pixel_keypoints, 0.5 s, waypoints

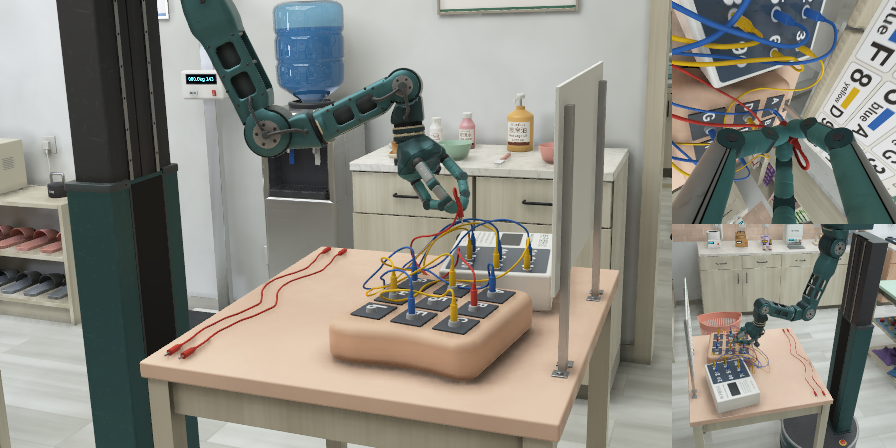R 211 -31 1581, 50 77 -40, 42 -62 -66, 1, tips 0 -3 148, 10 6 152, -10 6 152. Base. Camera 552, -4 -97 -24

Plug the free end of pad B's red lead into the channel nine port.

R589413502616499507621492508t500503498i483490490m516491490 B500500500
